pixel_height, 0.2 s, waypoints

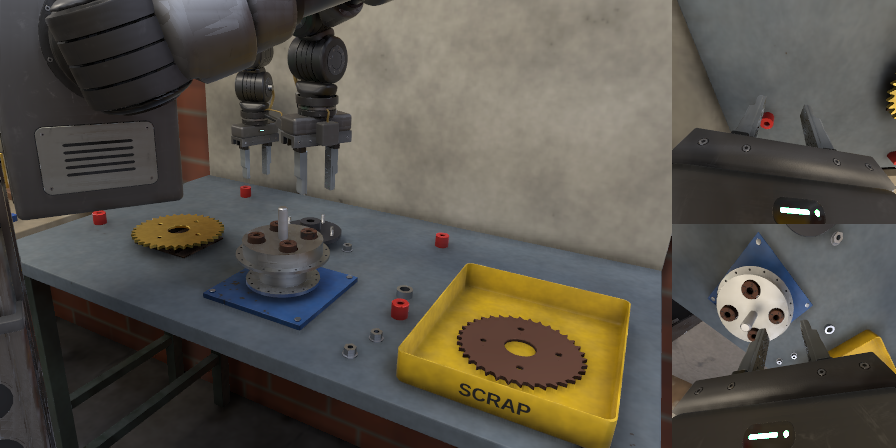R -26 279 903, 0 100 0, 84 0 54, 45. L -188 381 1326, 0 100 -1, -72 0 -70, 49. Base. Camera 471, 1 36 93, 100 -3 0

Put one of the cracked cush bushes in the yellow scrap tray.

R286189175500502500500 L246165090501498500500 B500500500
